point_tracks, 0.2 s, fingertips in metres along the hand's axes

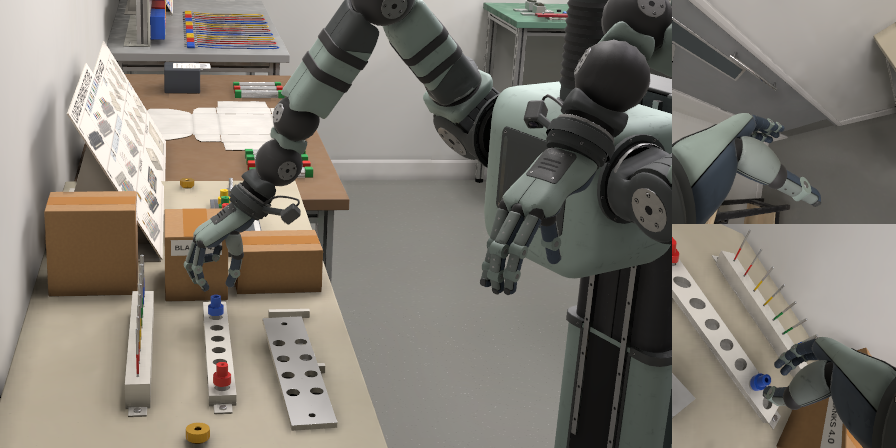R -179 86 1684, -3 94 33, -96 7 -29, 26, tips 12 20 105, 20 59 105, 5 59 105, -8 34 55. L 181 41 1082, -4 94 33, 72 -21 66, 81, tips 13 10 103, 18 -89 104, 3 -89 105, -11 -90 102. Base. Camera 718, 4 -94 -33
0: (215.5, 204.2, 1.644)
1: (231.1, 278.7, 1.690)
2: (201.0, 281.3, 1.677)
3 thumb: (0.012, 0.020, 0.105)
4 index: (0.020, 0.059, 0.105)
5 middle: (0.005, 0.059, 0.105)
6 ring: (-0.008, 0.034, 0.055)
10: (534.5, 145.3, 1.042)
11: (553.3, 253.4, 1.115)
12: (489.9, 277.6, 1.049)
13 thumb: (0.013, 0.010, 0.103)
14 index: (0.018, -0.089, 0.104)
15 middle: (0.003, -0.089, 0.105)
16 ring: (-0.011, -0.090, 0.102)
base: (0.000, 0.000, 0.000)

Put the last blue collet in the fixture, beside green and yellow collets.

0: (214.6, 204.1, 1.645)
1: (230.4, 278.6, 1.691)
2: (200.0, 281.3, 1.678)
10: (534.5, 145.1, 1.042)
11: (553.4, 253.2, 1.115)
12: (490.0, 277.5, 1.049)
